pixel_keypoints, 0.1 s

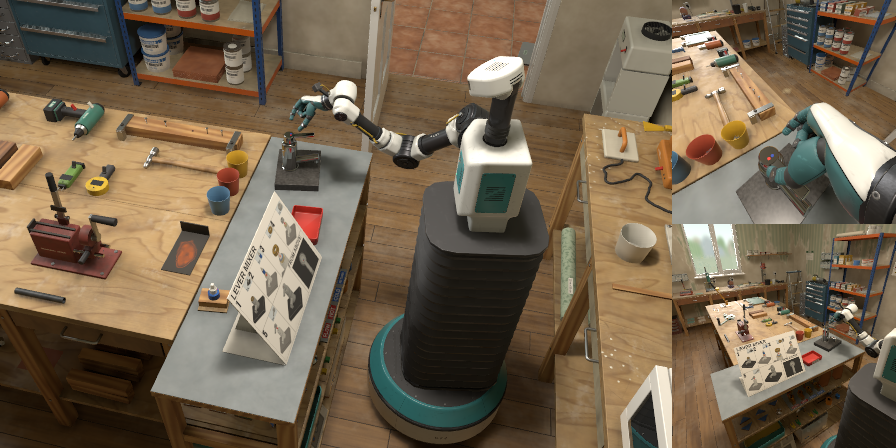R -139 -357 2273, -57 74 35, -46 -64 61, 35, tips 15 12 124, 15 81 126, 6 43 74, -10 40 66, -22 39 60. Base. Camera 1607, 2 -70 -72

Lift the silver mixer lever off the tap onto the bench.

R479308501462353502456344499t500500500i501501500m500500500r500500500l500500500 B500500500
